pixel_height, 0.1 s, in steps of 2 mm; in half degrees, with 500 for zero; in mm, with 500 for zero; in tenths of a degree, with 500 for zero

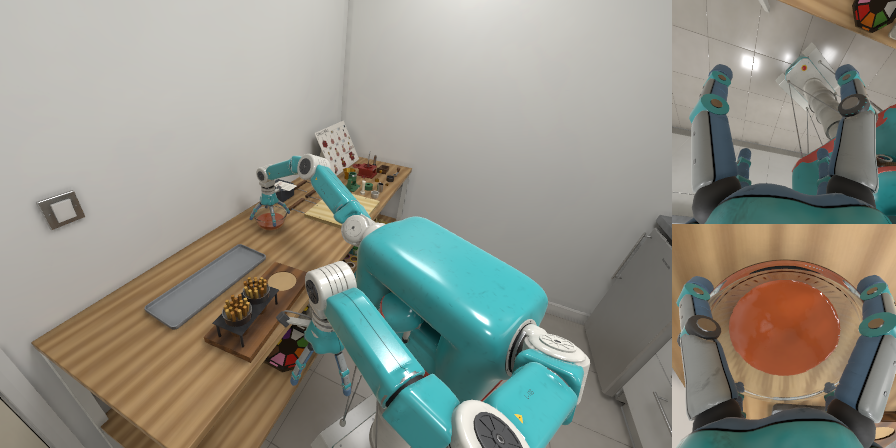R -265 727 1204, 0 100 0, 39 0 -92, 126, tips 0 -86 115, 87 0 113, 0 87 114, -86 0 115. L 11 571 378, 0 100 0, -58 0 81, 126, tips 0 73 123, 73 0 123, 0 -73 123, -73 0 123. Base. Camera 1638, 3 53 85, 100 -6 0

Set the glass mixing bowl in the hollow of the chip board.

R269216455500500500500t500497497i504500498m500503497r497500497 L325360533 B500500500
